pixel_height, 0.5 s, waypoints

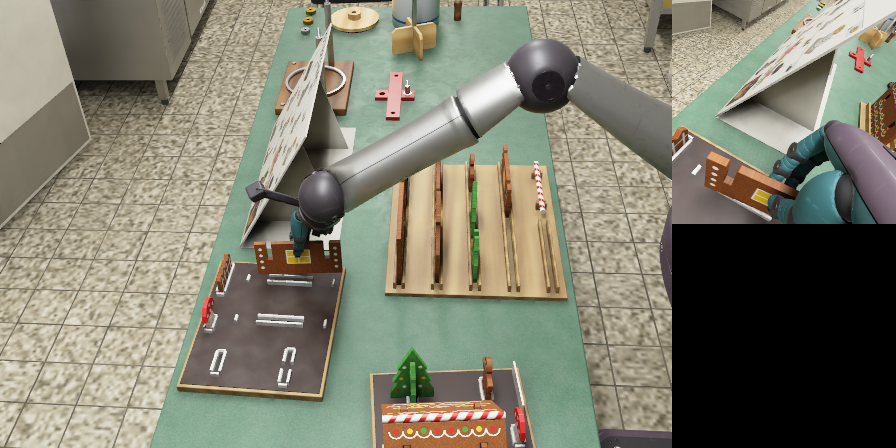R -121 945 1063, -26 97 0, 7 1 100, 3, tips 14 37 124, 24 55 125, 6 56 125, -10 43 55, -22 41 50. Base. Camera 1058, -4 64 76, 100 6 0

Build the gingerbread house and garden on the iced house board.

R286248097501509501497t501513495i498493497m500494497r500499500l501499501 B500500500
